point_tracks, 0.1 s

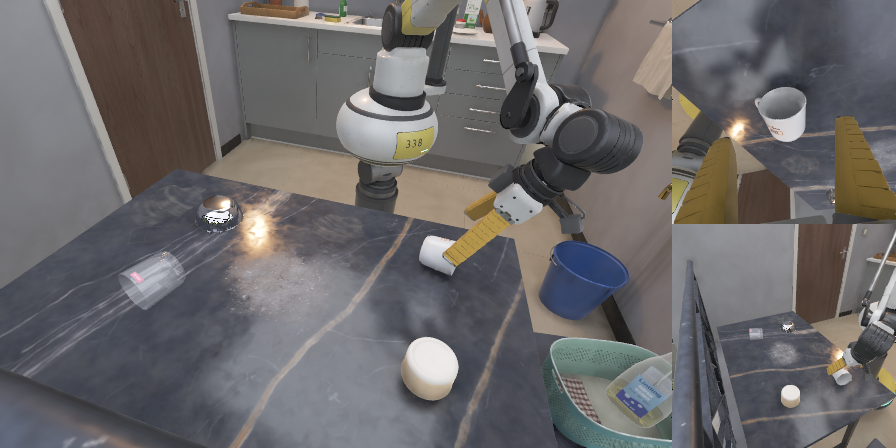R 231 23 634, -39 49 78, -52 58 -63, 111. Camera 1201, 5 -79 -61
0: (508.5, 200.6, 0.541)
1: (467.6, 215.7, 0.675)
2: (447.2, 257.7, 0.593)

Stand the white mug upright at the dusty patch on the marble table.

0: (496.6, 214.6, 0.564)
1: (459.4, 226.5, 0.699)
2: (438.6, 268.4, 0.616)
